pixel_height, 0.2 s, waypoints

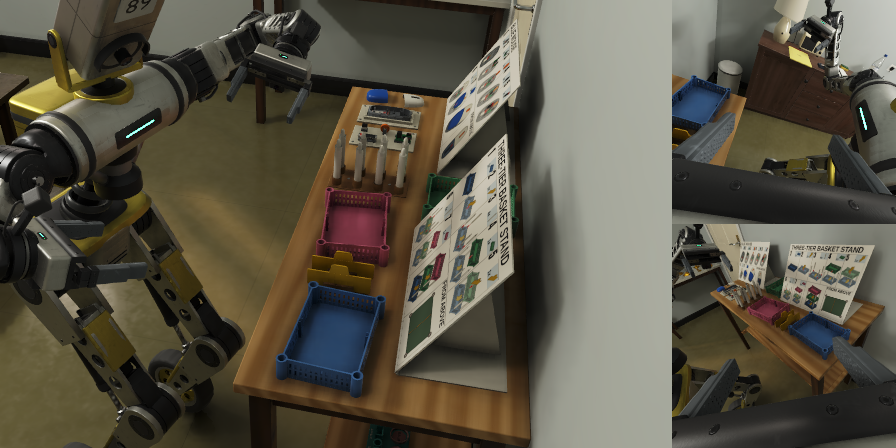R -277 610 731, 68 41 61, 67 -3 -74, 110. L -113 605 1160, -33 38 -87, -94 -20 27, 110. Base. Camera 920, 3 60 80, 100 -4 0

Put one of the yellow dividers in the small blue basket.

R114248309 L263105311503497504500
